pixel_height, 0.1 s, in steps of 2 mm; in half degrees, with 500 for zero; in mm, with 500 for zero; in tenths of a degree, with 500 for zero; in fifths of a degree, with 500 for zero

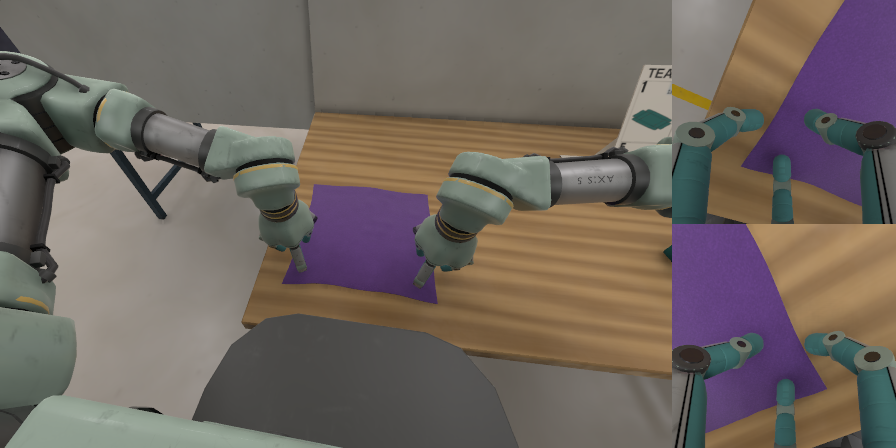R 183 443 283, 6 98 18, 37 15 -92, 47, tips 0 -29 147, 25 15 146, -31 20 148. L -82 443 322, 3 98 19, 62 -17 77, 46, tips 0 29 147, 25 -14 147, -30 -20 148. Base. Head 9 49. Camera 1277, 0 75 66, 100 0 0

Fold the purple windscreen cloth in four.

R435249422492500502496t500500500i500500500m505495498 L295233422492500501496t500500500i500500500m505504499 B500500500 E501500
